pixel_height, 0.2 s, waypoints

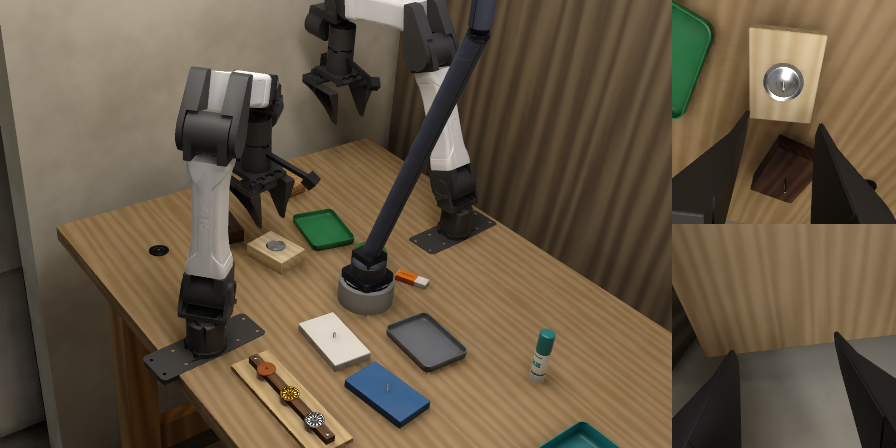R 82 819 1740, -2 100 3, -77 0 -64, 75. L -64 857 1360, 1 100 4, -72 3 -69, 52. Camera 946, 4 54 84, 100 -7 0

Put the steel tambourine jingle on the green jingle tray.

L280219084500500500500
